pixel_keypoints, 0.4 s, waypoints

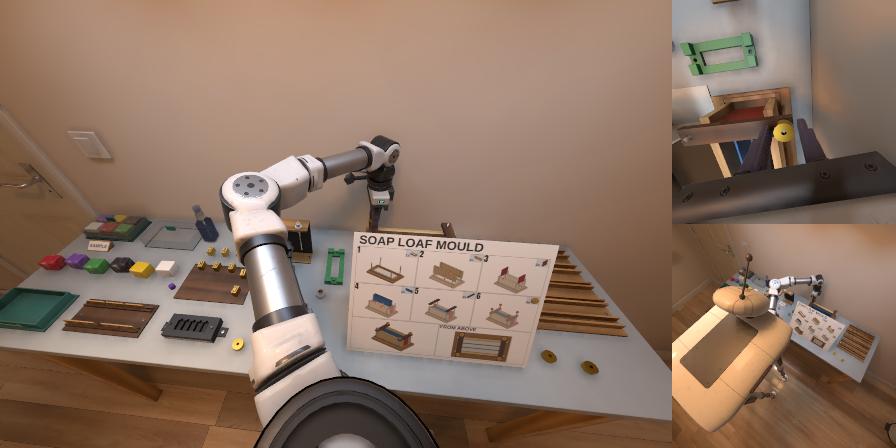R 120 -21 748, 0 73 68, -2 -68 73, 36. Base. Camera 1487, 0 -73 -68

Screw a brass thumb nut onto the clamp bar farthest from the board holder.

R541442499538492517535485482 B500500500
